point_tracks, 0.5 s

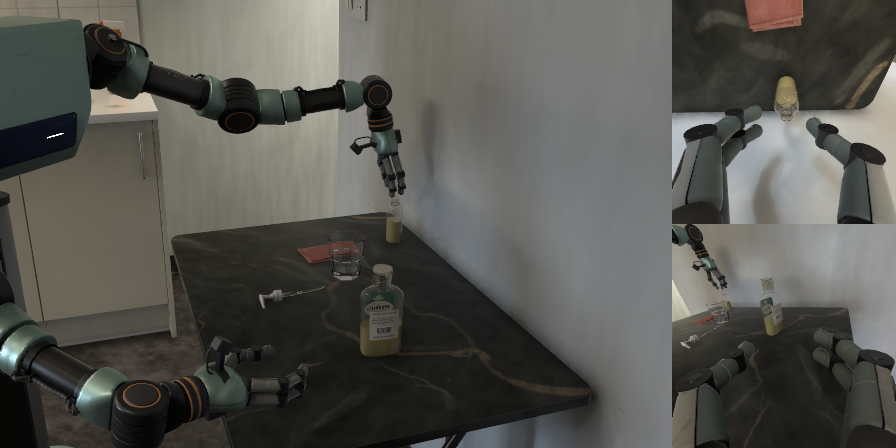R -81 212 1054, 73 -15 67, 67 33 -66, 66, tips 0 -42 146, 12 41 146, -12 41 146. L 136 -93 1703, 20 90 40, -24 -35 91, 48, tips 0 33 145, 12 -32 146, -12 -32 146. Camera 1427, 1 -93 -36
0: (213.8, 388.1, 0.974)
1: (263.7, 350.7, 1.083)
2: (299.3, 376.9, 1.026)
3: (0.000, -0.042, 0.146)
4: (0.012, 0.041, 0.146)
5: (-0.012, 0.041, 0.146)
10: (382.6, 138.0, 1.655)
11: (386.6, 180.4, 1.734)
12: (395.3, 188.9, 1.672)
13: (0.000, 0.033, 0.145)
14: (0.012, -0.032, 0.146)
15: (-0.012, -0.032, 0.146)

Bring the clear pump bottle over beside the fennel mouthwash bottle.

0: (214.2, 388.4, 0.974)
1: (264.1, 350.9, 1.083)
2: (299.7, 377.2, 1.026)
10: (385.5, 151.3, 1.673)
11: (390.2, 193.4, 1.746)
12: (397.3, 200.7, 1.696)
13: (0.000, 0.028, 0.145)
14: (0.012, -0.027, 0.146)
15: (-0.012, -0.027, 0.146)
